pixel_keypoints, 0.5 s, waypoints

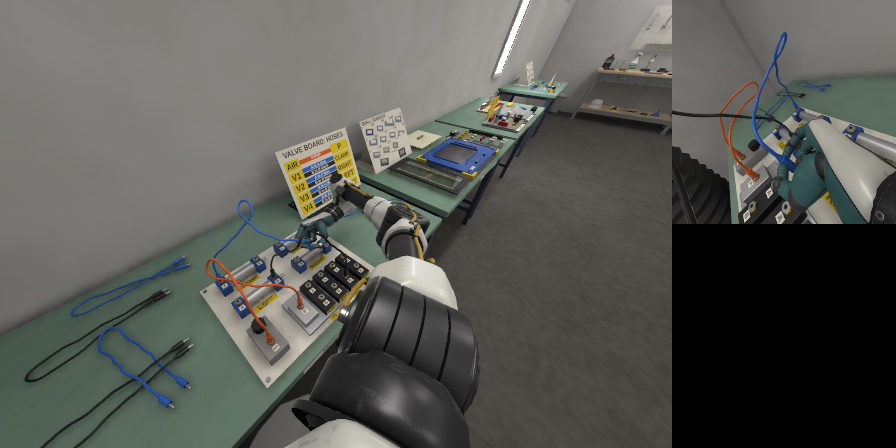R -83 82 705, -7 91 -41, -100 -5 6, 1, tips 18 35 106, 19 57 107, 7 45 62, -10 44 56, -22 42 51. Base. Head -64 40. Camera 660, 1 -76 -65

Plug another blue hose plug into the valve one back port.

R473523469473579457469579454t502514492i503486491m500500500r500500500l501500500 B500500500
